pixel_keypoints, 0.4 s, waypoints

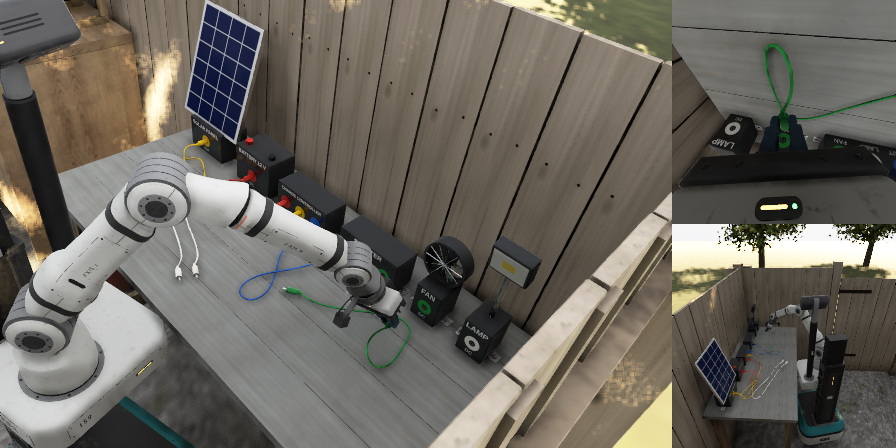R 118 209 1177, 38 60 70, -75 -25 62, 13. Base. Camera 986, 11 -76 -65

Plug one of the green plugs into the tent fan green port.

R549595539570640536563635530 B500500500
